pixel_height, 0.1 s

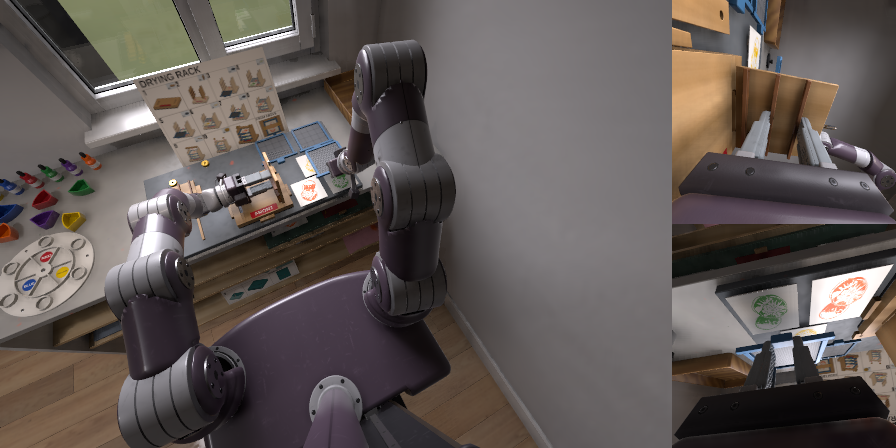R 3 677 559, -25 82 51, -90 0 -44, 27. L -212 668 507, 90 1 43, 1 -100 0, 39. Base. Camera 781, 0 89 46, 100 0 0

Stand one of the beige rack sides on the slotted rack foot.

R336168103500500500473 L267180111500500500490 B500500500
